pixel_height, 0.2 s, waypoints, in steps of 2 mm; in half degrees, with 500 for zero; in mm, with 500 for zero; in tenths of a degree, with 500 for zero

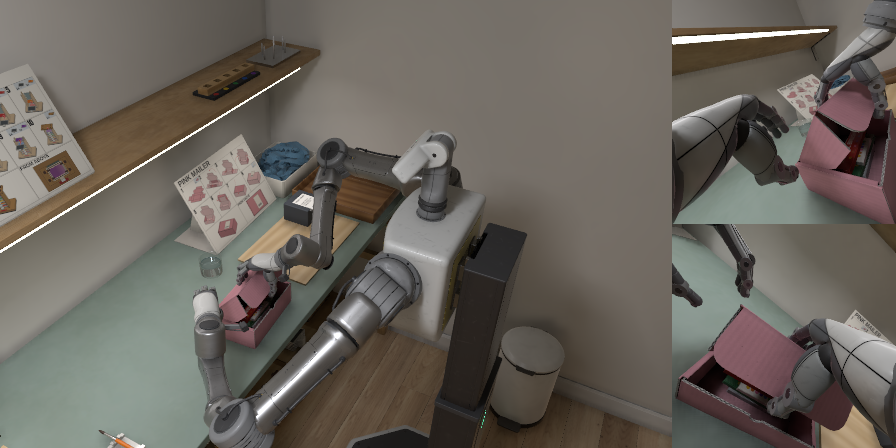R -212 1214 1382, -17 98 8, -90 -19 39, 86, tips 11 3 133, 25 105 134, 6 105 134, -11 103 130. L -315 1193 1261, -3 80 60, 36 56 -74, 56, tips 13 -15 134, 25 -87 135, 7 -87 135, -12 -88 131. Base. Camera 2171, 1 58 82, 100 -2 0

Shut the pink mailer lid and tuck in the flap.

R257293465496500493470t501518501i499485502m500488501r500496501 L215315488485506491501t500501500i500500500m500500500r500500500 B500500500
